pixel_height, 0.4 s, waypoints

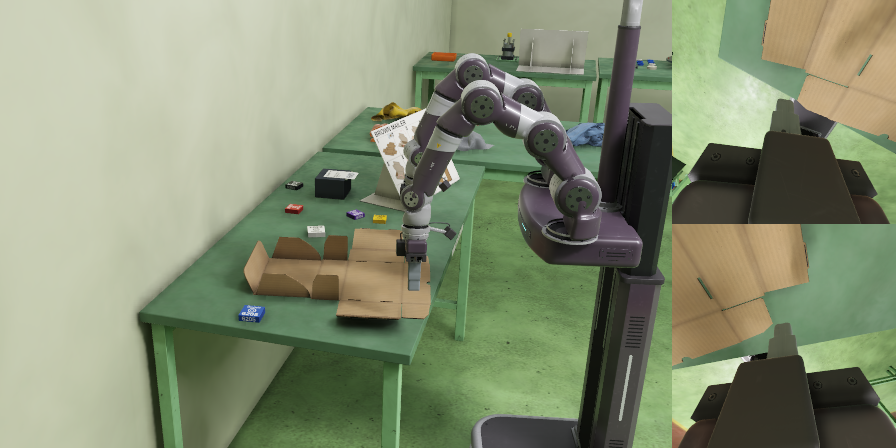R 240 860 2130, 4 99 16, 20 -16 97, 0. L 194 860 1694, -1 99 -17, 2 17 99, 0. Base. Camera 965, 0 38 93, 100 0 0

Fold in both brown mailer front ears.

R415226081500500500500 L414293081500500500500 B500500500
